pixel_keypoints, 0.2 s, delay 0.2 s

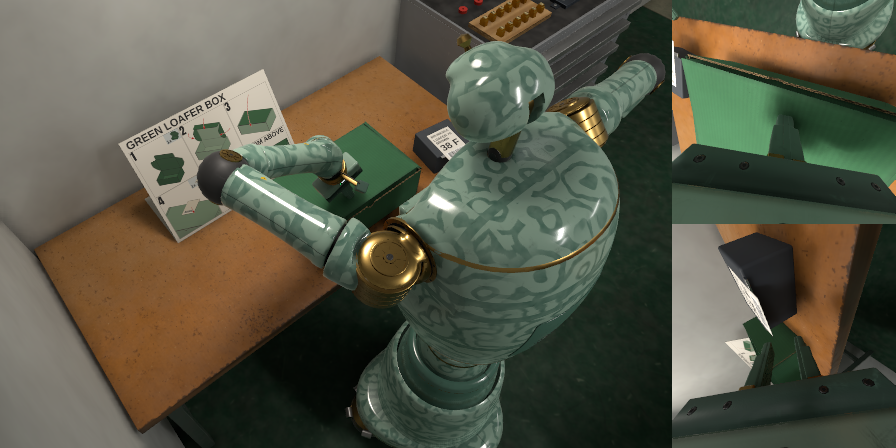R 363 -152 1441, -83 -8 56, 28 79 54, 30. L 32 -78 1317, 30 33 90, -72 69 -2, 0. Base. Camera 1189, -1 -56 -83

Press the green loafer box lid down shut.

R685411516642386503641407509 L498431509510463508515455508 B500500500
